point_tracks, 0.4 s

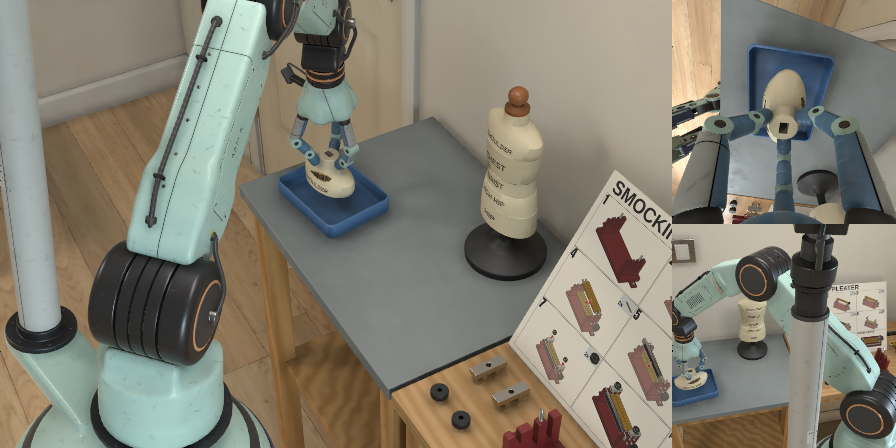R -11 -111 1790, 4 75 67, 97 -18 15, 30, tips 0 -23 146, 20 11 146, -20 11 146. Base. Camera 1206, -4 -75 -67
0: (325.4, 93.1, 1.710)
1: (313.5, 157.0, 1.786)
2: (343.4, 151.7, 1.794)
3: (0.000, -0.023, 0.146)
4: (0.020, 0.011, 0.146)
5: (-0.020, 0.011, 0.146)
base: (0.000, 0.000, 0.000)

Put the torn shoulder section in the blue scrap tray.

0: (326.2, 101.8, 1.720)
1: (318.7, 163.9, 1.798)
2: (339.5, 160.2, 1.803)
3: (0.000, -0.008, 0.139)
4: (0.002, 0.001, 0.136)
5: (-0.001, 0.001, 0.135)
